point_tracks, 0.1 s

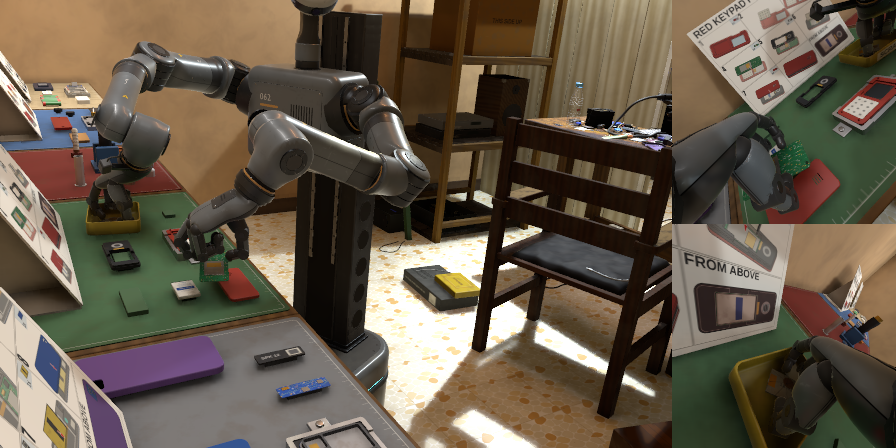R -452 -4 1240, -7 93 35, -78 -27 57, 21, tips 17 20 108, 26 72 109, 6 44 67, -13 41 60. L -197 61 982, -8 89 44, 96 -5 27, 21, tips 17 -20 107, 26 -71 109, 6 -44 66, -13 -42 59. Base. Camera 450, 6 -94 -34
0: (108.9, 163.9, 1.197)
1: (118.3, 223.8, 1.228)
2: (106.6, 218.3, 1.251)
3: (0.017, 0.020, 0.108)
4: (0.026, 0.072, 0.109)
5: (0.006, 0.044, 0.067)
6: (-0.013, 0.041, 0.060)
10: (211.7, 192.5, 0.929)
11: (225.4, 259.9, 0.987)
12: (199.6, 261.6, 0.976)
13: (0.017, -0.020, 0.107)
14: (0.026, -0.071, 0.109)
15: (0.006, -0.044, 0.066)
16: (-0.013, -0.042, 0.059)
base: (0.000, 0.000, 0.000)

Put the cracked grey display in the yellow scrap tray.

0: (108.5, 158.6, 1.193)
1: (118.2, 218.9, 1.223)
2: (105.9, 213.2, 1.248)
3: (0.017, 0.018, 0.108)
4: (0.026, 0.073, 0.109)
5: (0.006, 0.044, 0.069)
6: (-0.013, 0.041, 0.061)
10: (211.7, 192.6, 0.928)
11: (220.9, 260.3, 0.985)
12: (204.2, 261.4, 0.978)
13: (0.017, -0.023, 0.107)
14: (0.026, -0.069, 0.108)
15: (0.006, -0.044, 0.067)
